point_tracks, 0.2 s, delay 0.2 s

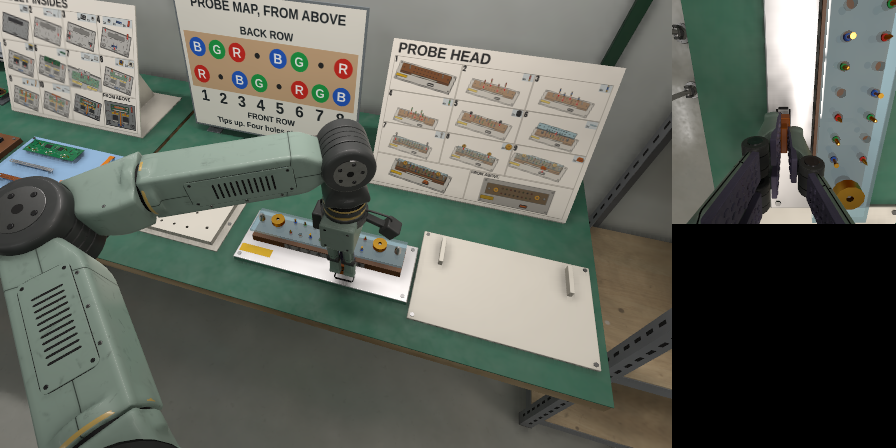R 14 69 671, 1 63 77, 30 -74 60, 5. Base. Camera 621, -1 -63 -77
0: (343.5, 218.4, 0.578)
1: (341.0, 268.1, 0.663)
2: (345.1, 256.6, 0.678)
base: (0.000, 0.000, 0.000)

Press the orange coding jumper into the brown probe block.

0: (343.5, 221.6, 0.582)
1: (341.4, 269.3, 0.669)
2: (344.7, 260.0, 0.681)
